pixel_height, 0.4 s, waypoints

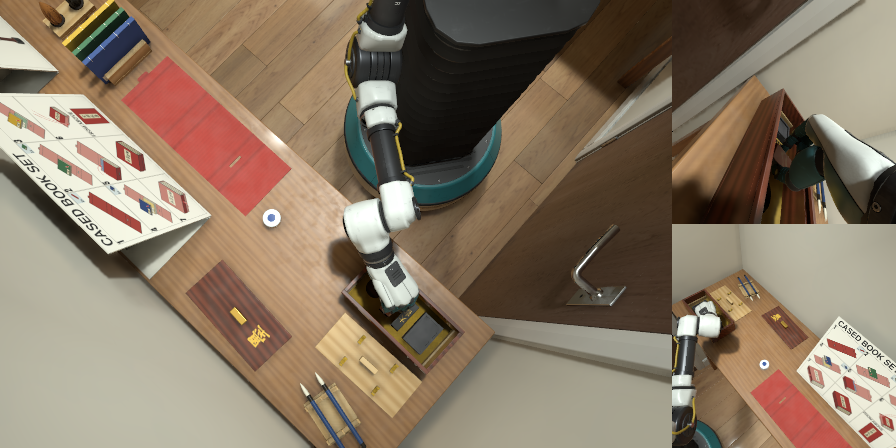R 118 1037 3, -8 91 -41, 69 -24 -68, 9, tips 15 30 124, 15 63 125, 7 45 63, -10 43 56, -22 42 51. Base. Camera 1084, 0 99 16, 100 0 0

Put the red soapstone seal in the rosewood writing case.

R391302038493500506491t501517494i503482494m500500500r500500500l501498501 B500500500
